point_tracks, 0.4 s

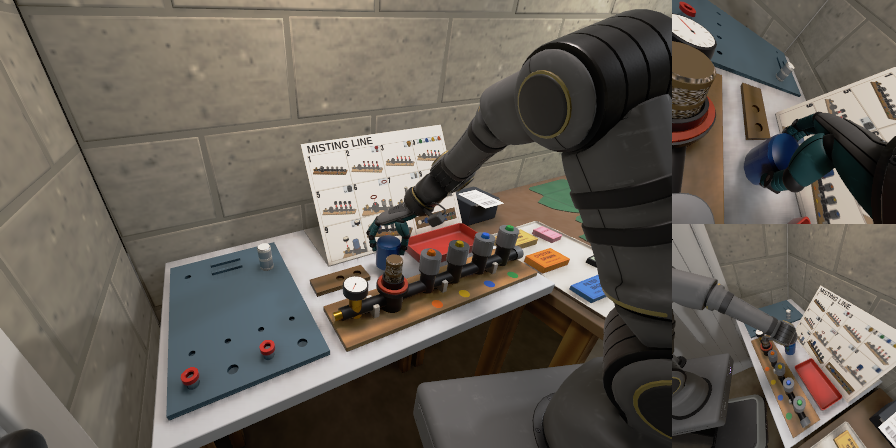R 117 53 686, 3 87 50, -92 -18 35, 46, tips 12 10 105, 20 68 105, 5 68 105. Camera 1283, -3 -87 -50
0: (390.7, 198.1, 0.626)
1: (401.9, 249.9, 0.674)
2: (373.1, 243.9, 0.697)
3: (0.012, 0.010, 0.105)
4: (0.020, 0.068, 0.105)
5: (0.005, 0.068, 0.105)

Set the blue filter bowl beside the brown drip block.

0: (390.2, 209.9, 0.639)
1: (397.8, 259.0, 0.690)
2: (376.0, 254.1, 0.708)
3: (0.013, 0.027, 0.102)
4: (0.019, 0.061, 0.104)
5: (0.005, 0.060, 0.103)
